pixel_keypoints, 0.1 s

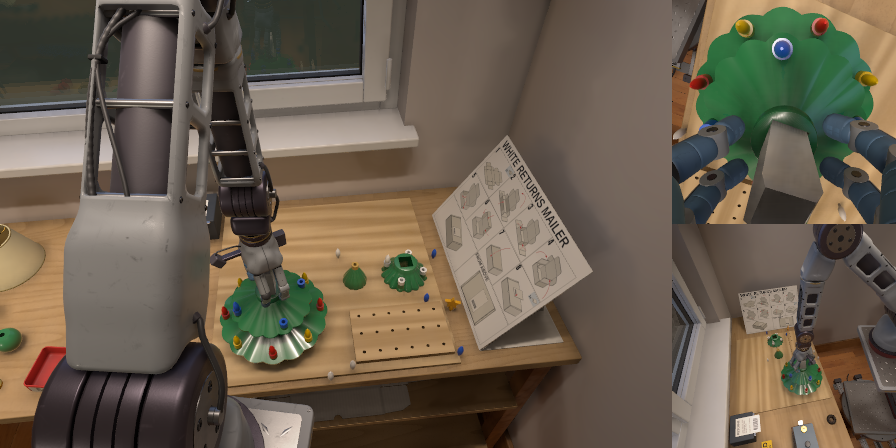R -141 124 910, 2 69 72, -47 -63 62, 56, tips 19 -36 146, 18 37 146, -18 36 146, -18 -37 147. Base. Camera 908, -2 -69 -73

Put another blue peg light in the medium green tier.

R420507460436587465422550462t500499500i500500500m500500500r500502500 B500500500
